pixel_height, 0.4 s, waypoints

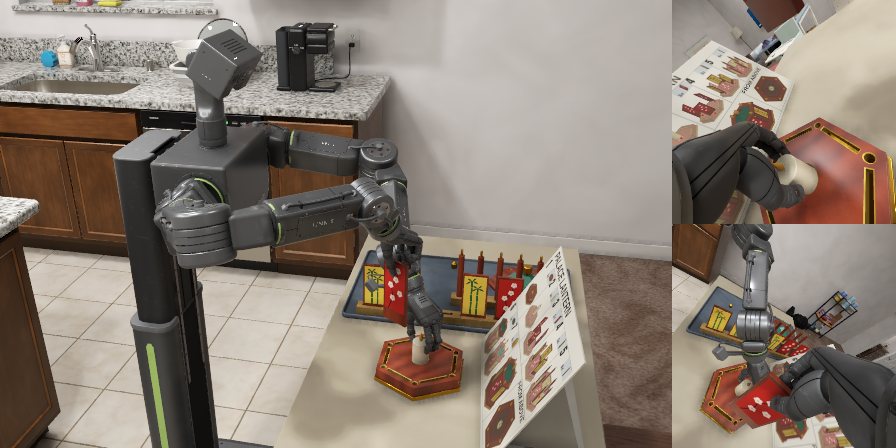R 105 678 1219, 0 100 0, 69 0 73, 2, tips 13 31 105, 18 45 105, 2 44 105, -8 34 56, -18 33 50. L 167 904 1294, 2 100 2, -59 0 80, 35, tips 13 -16 104, 18 -63 105, 4 -63 105, -8 -34 56, -18 -33 50. Base. Camera 979, -1 43 90, 100 2 0

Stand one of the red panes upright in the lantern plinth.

R405272281500500500499t500511496i499495498m501495497r500500500l500500501 L425314135499500502519t499509500i501491500m501490500r500500500l500500500 B500500500
